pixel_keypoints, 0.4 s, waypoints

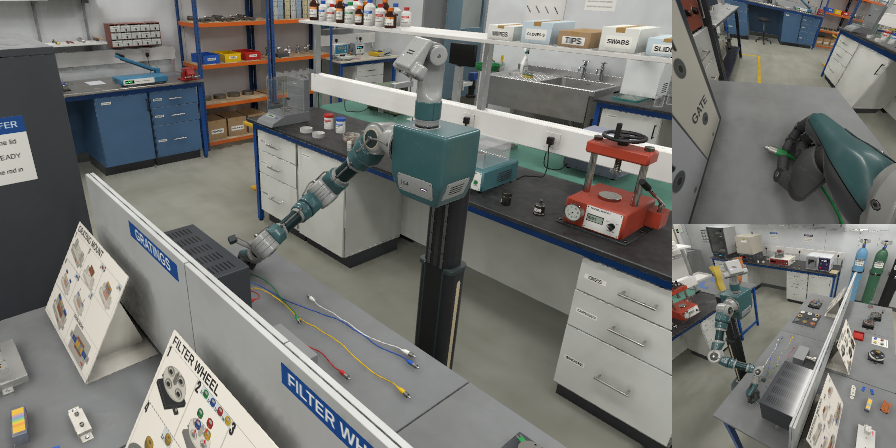R -352 183 1838, -43 85 30, -23 -43 88, 0, tips 18 36 105, 19 56 107, 7 43 64, -10 40 58, -21 40 52. Base. Camera 946, 1 -91 -42

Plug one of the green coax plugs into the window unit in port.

R413525495400570493400566493t503518489i505482488m500501499r499501499l500501499 B500500500
